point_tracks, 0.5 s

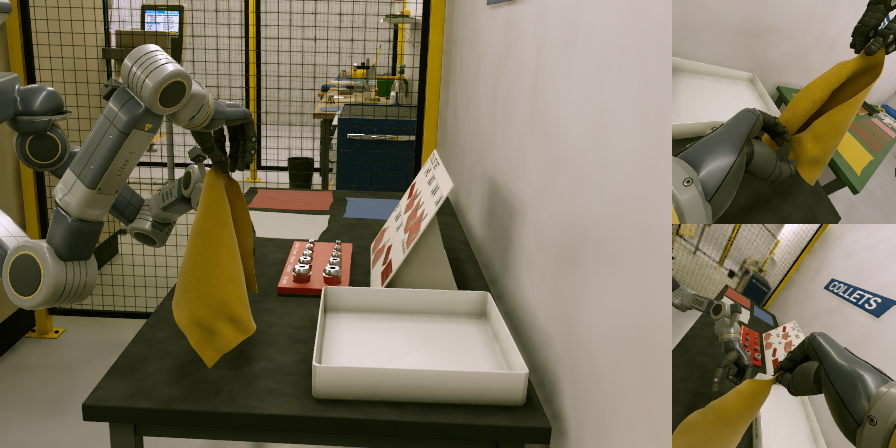R -173 -94 1087, 13 77 62, 34 -63 70, 0, tips 14 44 124, 22 50 126, 5 48 126, -12 47 122, -28 49 110. L -202 57 1193, -24 67 -71, -97 -9 24, 28, tips 15 -25 124, 24 -68 126, 6 -68 125, -9 -40 66, -21 -39 60. Base. Camera 554, 2 -96 -27
0: (204.9, 94.2, 1.012)
1: (220.8, 166.2, 1.080)
2: (226.6, 158.9, 1.094)
3: (0.014, 0.044, 0.124)
4: (0.022, 0.050, 0.126)
5: (0.005, 0.048, 0.126)
6: (-0.012, 0.047, 0.122)
7: (-0.028, 0.049, 0.110)
10: (240.1, 210.3, 1.278)
11: (203.8, 254.8, 1.199)
12: (229.8, 257.6, 1.187)
13: (0.015, -0.025, 0.124)
14: (0.024, -0.068, 0.126)
15: (0.006, -0.068, 0.125)
16: (-0.009, -0.040, 0.066)
17: (-0.021, -0.039, 0.060)
base: (0.000, 0.000, 0.000)

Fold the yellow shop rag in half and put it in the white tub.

0: (205.0, 94.1, 1.012)
1: (220.8, 166.1, 1.080)
2: (226.6, 158.9, 1.094)
3: (0.021, 0.079, 0.103)
4: (0.018, 0.027, 0.114)
5: (0.005, 0.036, 0.119)
10: (240.1, 210.3, 1.278)
11: (203.9, 254.8, 1.199)
12: (229.7, 257.6, 1.188)
14: (0.024, -0.068, 0.125)
16: (-0.010, -0.040, 0.065)
17: (-0.021, -0.039, 0.059)
